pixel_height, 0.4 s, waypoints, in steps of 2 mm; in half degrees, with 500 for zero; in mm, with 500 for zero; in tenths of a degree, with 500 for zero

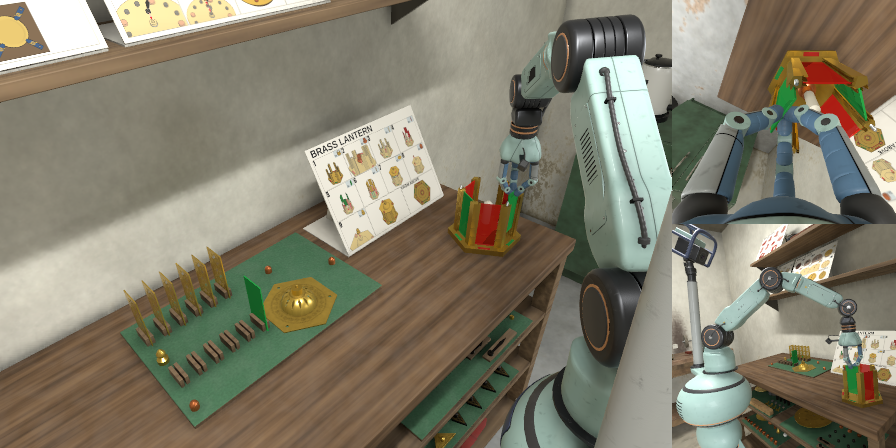R 415 614 1001, 3 100 0, -72 2 70, 0, tips 0 -8 146, 5 4 146, -6 4 146. Base. Camera 1587, -3 57 82, 100 5 0

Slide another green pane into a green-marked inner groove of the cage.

R511198473500500500521t500521486i477485481m525484480 B500500500
